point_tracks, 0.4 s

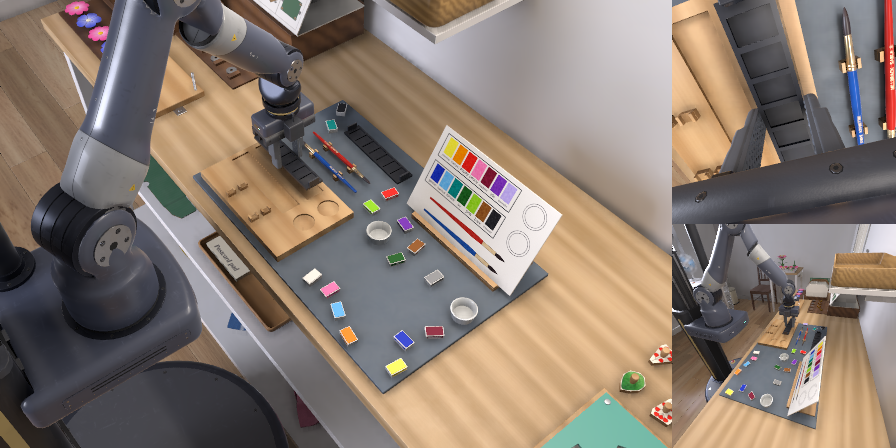R -95 -132 1417, 2 64 77, 80 -47 37, 37. Base. Camera 1056, -1 -65 -76
0: (281.5, 107.8, 1.324)
1: (273.8, 161.3, 1.406)
2: (298.2, 148.3, 1.427)
base: (0.000, 0.000, 0.000)

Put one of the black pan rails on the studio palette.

0: (284.4, 118.5, 1.337)
1: (277.9, 170.3, 1.419)
2: (299.6, 158.7, 1.439)
